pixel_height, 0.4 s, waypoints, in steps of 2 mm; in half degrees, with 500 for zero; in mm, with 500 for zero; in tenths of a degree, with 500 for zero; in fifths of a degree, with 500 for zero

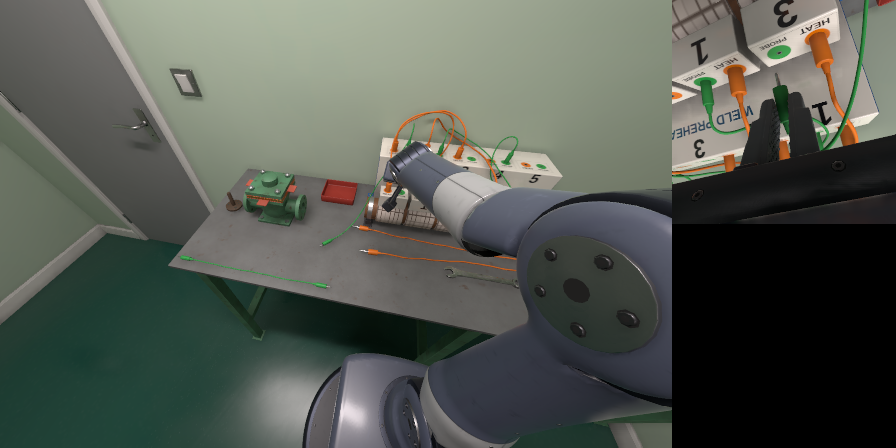R 199 392 518, 25 68 69, -94 -1 34, 11. Base. Head 12 48. Camera 1453, 0 74 67, 100 0 0

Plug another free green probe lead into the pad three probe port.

R403181518505505498490 B500500500
